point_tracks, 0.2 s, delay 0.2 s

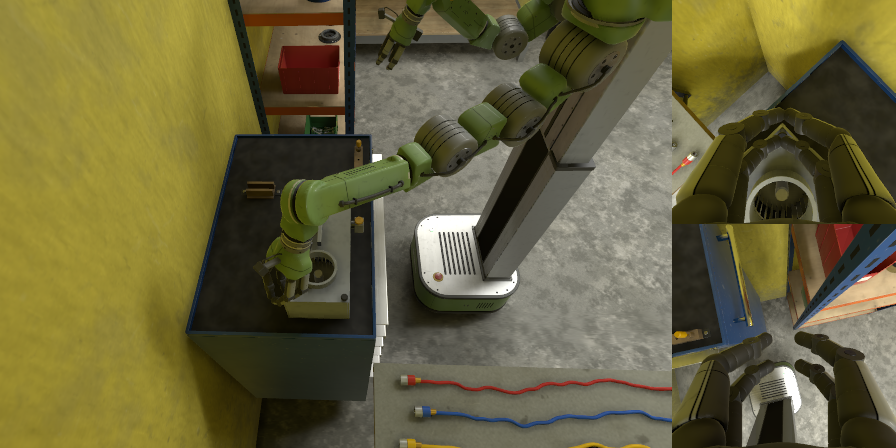R 156 -518 1231, -36 43 83, 23 -82 53, 24, tips 18 -20 147, 18 20 147, -18 20 146, -18 -20 147. L -121 149 845, -28 75 61, -69 -59 42, 0, tips 18 6 146, 18 -6 146, -18 -9 147, -18 3 146. Base. Camera 926, -3 -55 -83
0: (403.9, 26.3, 1.132)
1: (383.4, 62.8, 1.219)
2: (385.6, 54.4, 1.243)
3: (0.018, -0.020, 0.147)
4: (0.018, 0.020, 0.147)
5: (-0.018, 0.020, 0.146)
6: (-0.018, -0.020, 0.147)
10: (290.7, 253.1, 0.773)
11: (276.4, 288.9, 0.850)
12: (282.2, 295.1, 0.841)
13: (0.018, 0.006, 0.146)
14: (0.018, -0.006, 0.146)
15: (-0.018, -0.009, 0.147)
16: (-0.018, 0.003, 0.146)
base: (0.000, 0.000, 0.000)

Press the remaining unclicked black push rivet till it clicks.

0: (403.9, 26.4, 1.132)
1: (383.4, 62.8, 1.220)
2: (385.6, 54.5, 1.243)
5: (-0.018, 0.020, 0.147)
10: (291.1, 255.1, 0.779)
11: (276.8, 290.4, 0.856)
12: (282.6, 296.5, 0.847)
13: (0.018, 0.004, 0.145)
14: (0.018, -0.003, 0.145)
15: (-0.018, -0.004, 0.145)
16: (-0.018, 0.001, 0.144)
base: (0.000, 0.000, 0.001)
